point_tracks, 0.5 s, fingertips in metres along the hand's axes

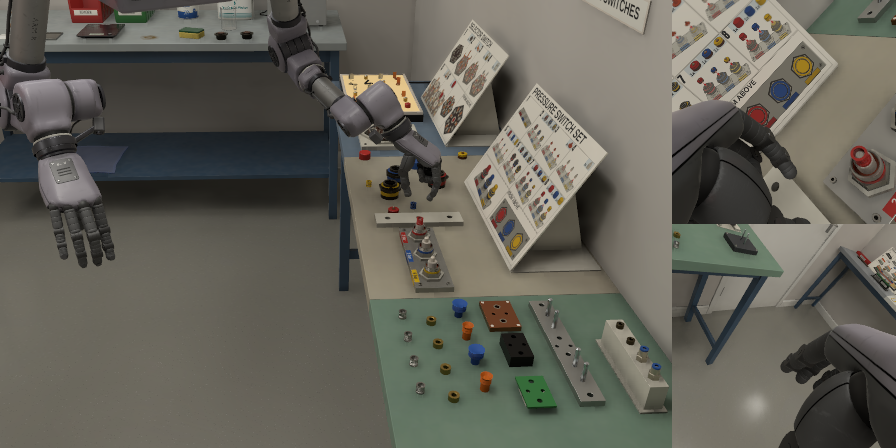R -389 24 1114, -1 87 49, 56 41 -72, 96, tips 15 -12 123, 26 105 124, 5 106 125, -16 106 122, -40 102 103. L 187 -70 1555, -1 87 49, -97 -13 20, 21, tips 15 -21 125, 23 -70 126, 5 -44 72, -11 -40 65, -27 -37 59. Base. Camera 781, 1 -87 -49
0: (77.6, 169.2, 1.056)
1: (79.4, 222.9, 1.156)
2: (102.0, 254.0, 1.072)
3 thumb: (0.015, -0.012, 0.123)
4 index: (0.026, 0.105, 0.124)
5 middle: (0.005, 0.106, 0.125)
6 ring: (-0.016, 0.106, 0.122)
7 little: (-0.040, 0.102, 0.103)
10: (423.0, 141.3, 1.496)
11: (410.0, 190.4, 1.559)
12: (428.2, 192.5, 1.551)
13 thumb: (0.015, -0.021, 0.125)
14 index: (0.023, -0.070, 0.126)
15 middle: (0.005, -0.044, 0.072)
16 ring: (-0.011, -0.040, 0.065)
17 little: (-0.027, -0.037, 0.059)
base: (0.000, 0.000, 0.000)

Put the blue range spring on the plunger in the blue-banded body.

0: (77.9, 169.1, 1.056)
1: (79.3, 223.0, 1.156)
2: (102.0, 253.9, 1.072)
10: (418.5, 138.7, 1.593)
11: (406.7, 185.1, 1.656)
12: (423.1, 187.1, 1.648)
13 thumb: (0.015, -0.023, 0.125)
14 index: (0.022, -0.070, 0.126)
15 middle: (0.005, -0.043, 0.074)
16 ring: (-0.011, -0.040, 0.066)
